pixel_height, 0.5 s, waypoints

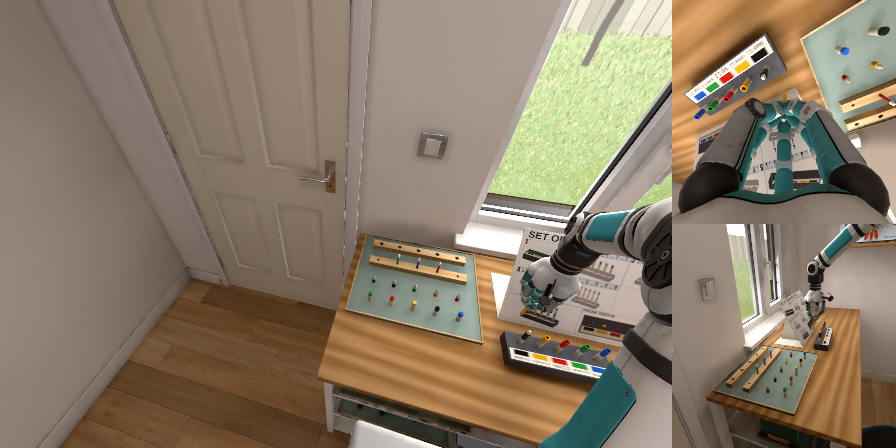R 507 651 406, 0 100 0, 14 0 99, 3, tips 0 -9 146, 9 -3 147, 5 8 147, -5 8 147, -9 -3 147. Base. Camera 845, 0 68 73, 100 0 0

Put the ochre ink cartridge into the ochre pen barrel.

R566319194499500499497t500506497i490503494m493491493r506491494l508503495 B500500500
